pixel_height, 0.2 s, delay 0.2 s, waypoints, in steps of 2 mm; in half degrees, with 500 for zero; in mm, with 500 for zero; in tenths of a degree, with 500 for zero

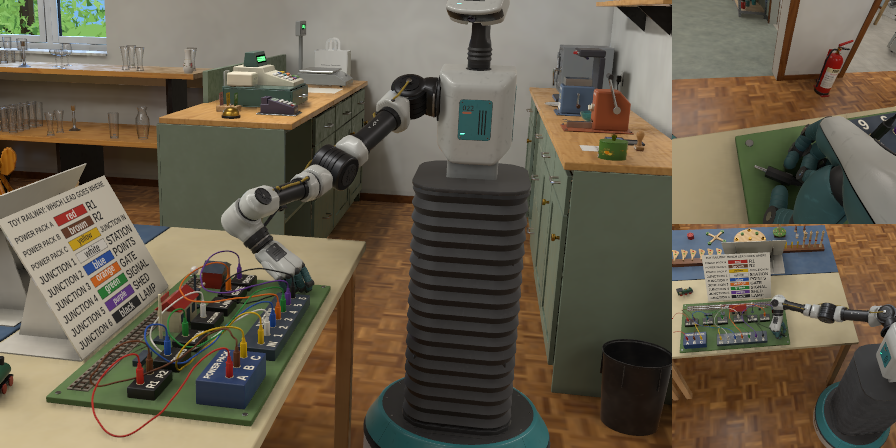R -70 648 1772, 31 91 29, 68 0 -73, 10, tips 19 29 106, 18 64 107, 6 44 74, -10 40 66, -21 39 60. Base. Camera 1416, 1 26 96, 100 -2 0

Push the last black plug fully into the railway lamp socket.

R299290383500500500492t499505500i500493501m500499500r500500500l500500500 B500500500
